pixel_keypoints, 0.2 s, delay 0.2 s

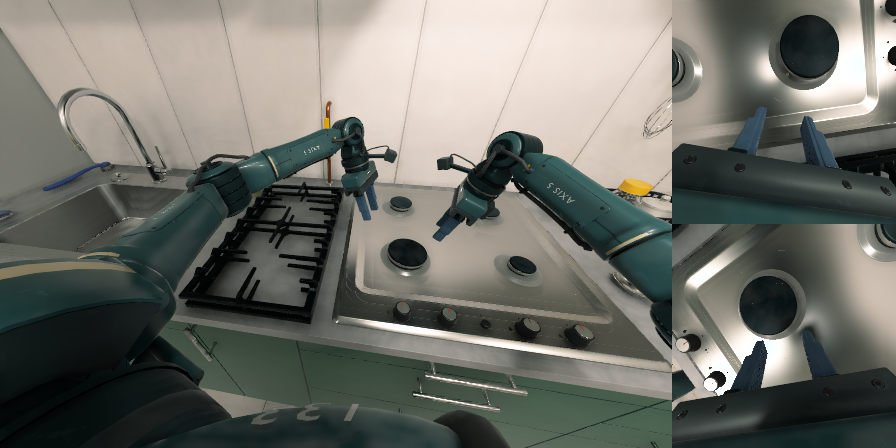R 251 12 535, -28 66 70, 47 -54 70, 44. L 93 -36 610, 32 84 44, -48 54 -69, 44. Base. Head 28 38. Camera 452, 0 -79 -62

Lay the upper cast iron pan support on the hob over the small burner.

R639449499601518499605495499 L520417500528488500537470500 B484558586
